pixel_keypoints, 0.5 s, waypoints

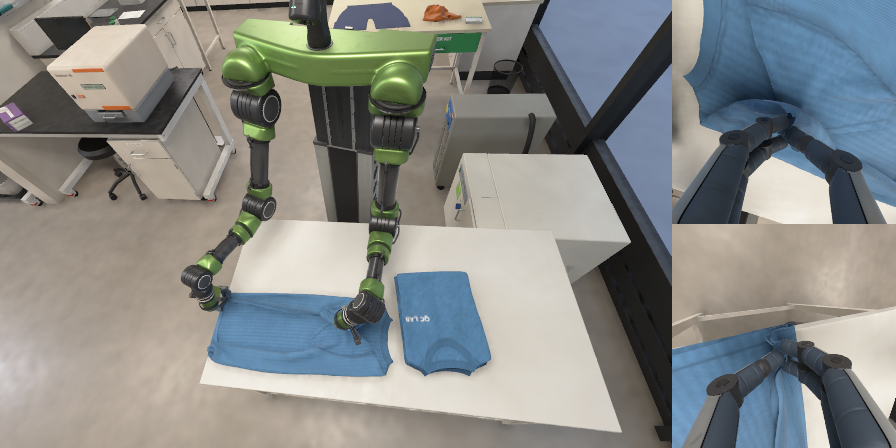R -442 294 1202, 11 20 97, 5 -98 19, 0, tips 0 -9 145, 12 5 147, -12 4 146. L 48 349 1072, 9 38 92, -95 32 -4, 0, tips 0 10 145, 12 -3 147, -12 -2 145. Base. Camera 1960, -8 -56 -83

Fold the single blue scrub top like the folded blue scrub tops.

R374615502390614503390607502t500529481i500476486m500477486 L510660510510661511515658511t500471482i500526485m500521488 B500500500
